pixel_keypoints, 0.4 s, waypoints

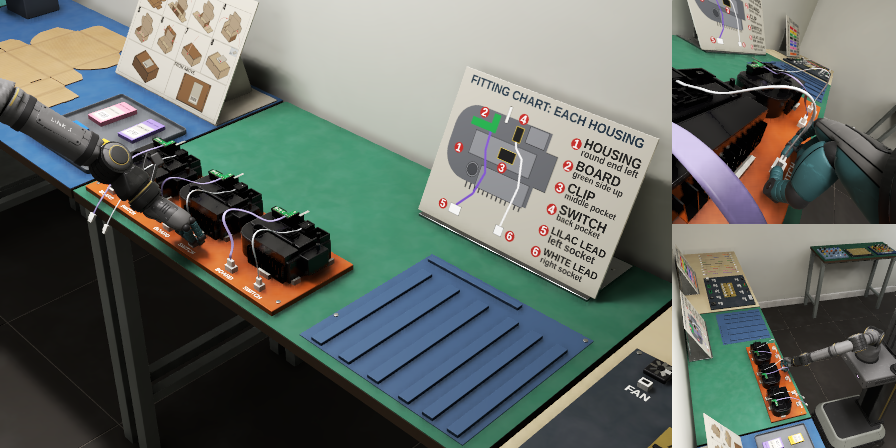R -271 33 1891, 30 63 72, 73 33 -60, 8, tips 16 24 91, 15 52 92, 6 37 54. Base. Camera 1079, -1 -84 -55

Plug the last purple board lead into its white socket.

R328464496348520497360529495t499496500i499507499m500499509 B500500500
